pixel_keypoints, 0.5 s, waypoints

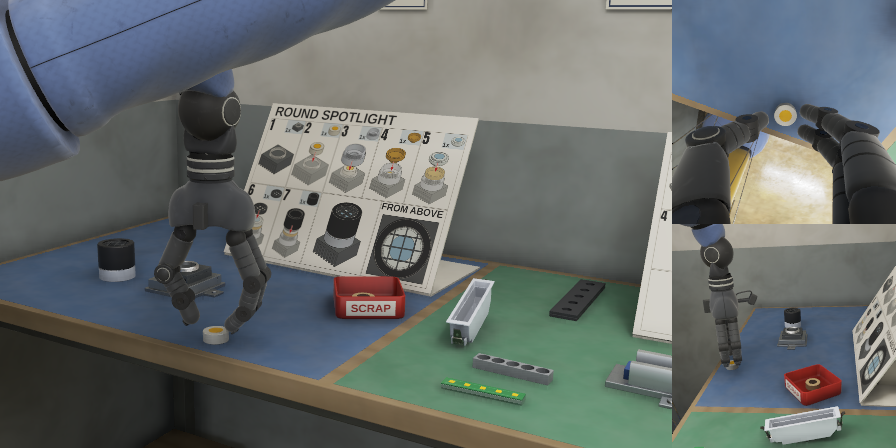R -161 114 1079, -2 97 23, 98 6 -18, 40, tips 0 -32 177, 15 30 178, -15 30 178. Base. Camera 402, 1 -97 -23

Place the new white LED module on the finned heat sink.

R377519505355647505401653504t500499500i500501500m500501500 B500500500
